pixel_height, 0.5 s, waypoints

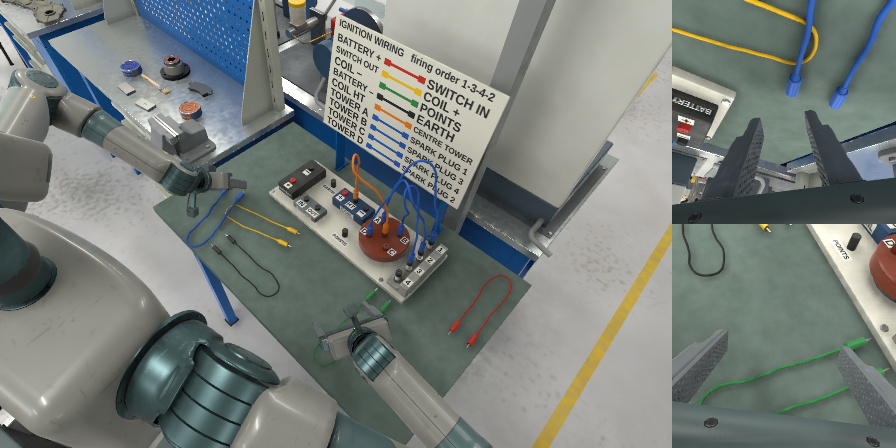R 18 935 430, -24 70 67, 94 0 34, 120. L -306 931 859, 30 74 60, -95 25 17, 47. Base. Camera 1005, 0 80 61, 100 -1 0

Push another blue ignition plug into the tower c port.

R340315071 L220178064517520526500 B500500500
